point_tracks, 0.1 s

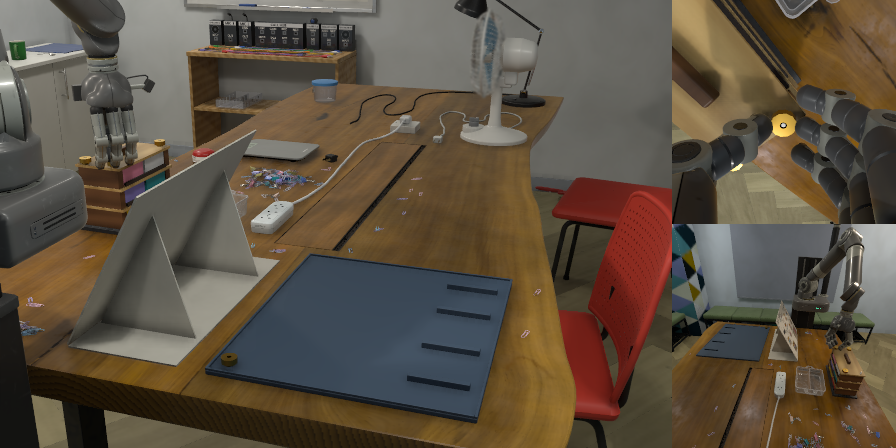R -469 -145 1616, 0 94 35, 48 31 -82, 20, tips 0 -23 176, 30 19 178, 0 20 179, -30 19 178. Base. Camera 609, 0 -94 -35
0: (105.4, 96.9, 1.574)
1: (109.1, 151.6, 1.633)
2: (113.7, 156.0, 1.600)
3: (0.000, -0.023, 0.176)
4: (0.030, 0.019, 0.178)
5: (0.000, 0.020, 0.179)
6: (-0.030, 0.019, 0.178)
base: (0.000, 0.000, 0.000)

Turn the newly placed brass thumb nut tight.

0: (105.4, 97.0, 1.574)
1: (112.5, 152.3, 1.627)
2: (110.2, 155.3, 1.606)
3: (0.000, -0.016, 0.173)
4: (0.030, 0.017, 0.177)
5: (0.000, 0.014, 0.177)
6: (-0.030, 0.016, 0.176)
